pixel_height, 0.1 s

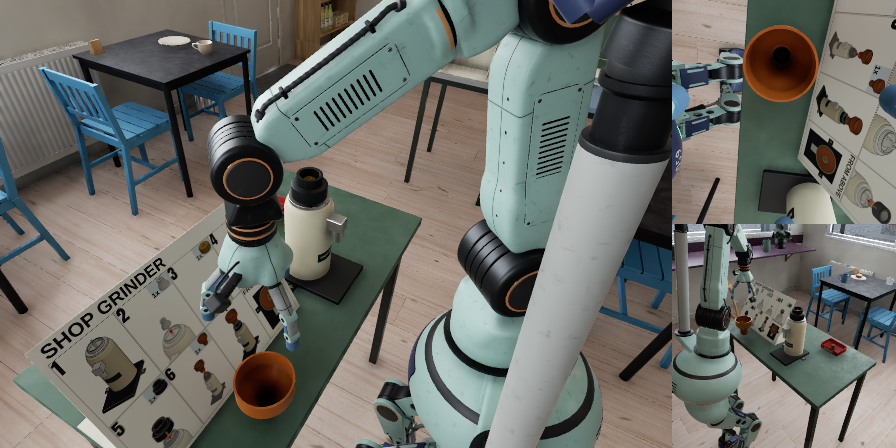R -81 473 368, 1 100 2, -65 -1 76, 135, tips 0 -75 147, 65 38 147, -65 38 146. Base. Camera 742, 4 64 77, 100 -6 0

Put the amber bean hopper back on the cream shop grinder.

R260340211499460500500t500500500i501499500m500500500
